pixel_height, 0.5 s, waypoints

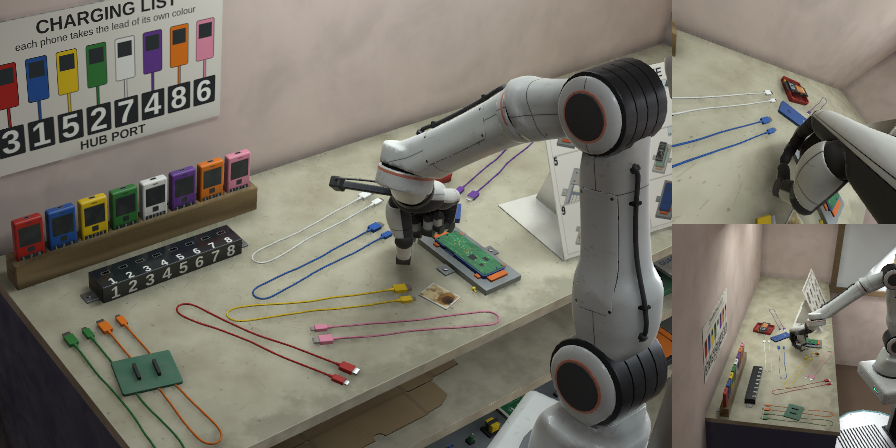R 216 1121 1548, 9 100 -1, 26 -1 97, 0, tips 25 56 155, 27 77 156, 9 64 92, -14 60 82, -31 59 74. Camera 1139, 5 57 82, 100 -8 0

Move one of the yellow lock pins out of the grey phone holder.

R405259009500460496500t501503499i500497499m500500500r500500500l500500500
